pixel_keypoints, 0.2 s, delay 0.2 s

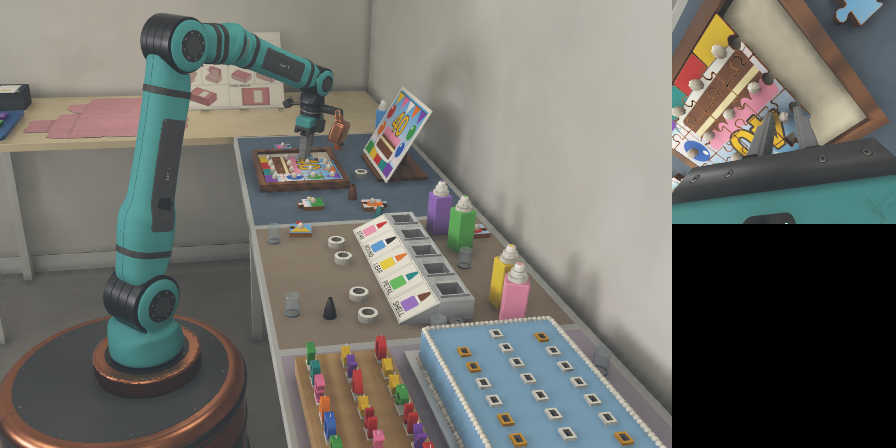R -94 -212 2081, -16 90 40, 33 -33 88, 27. Base. Camera 710, 2 -91 -41

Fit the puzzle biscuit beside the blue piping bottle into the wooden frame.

R473324497464384498470379498 B500500500
